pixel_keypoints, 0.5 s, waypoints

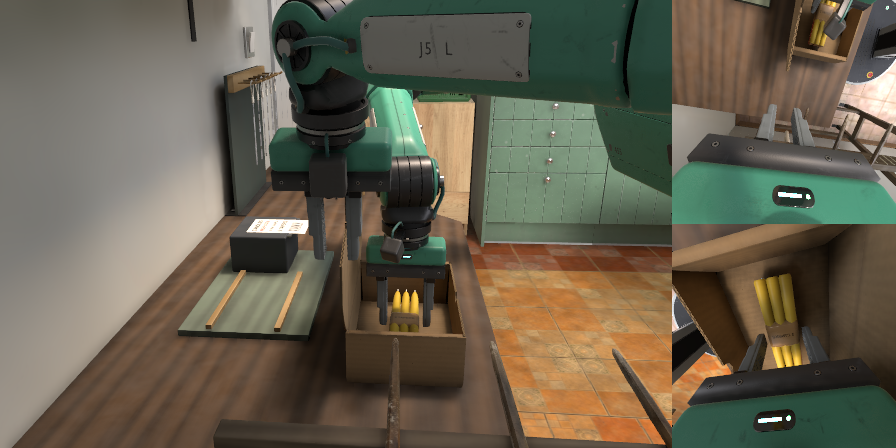R 103 138 849, 3 94 33, -99 -2 14, 53. L 1 22 582, 4 87 49, 99 1 -11, 23. Base. Camera 464, -2 -94 -34

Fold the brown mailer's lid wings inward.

R569445466593566468543563468 L494367500520531500479530500 B500500500
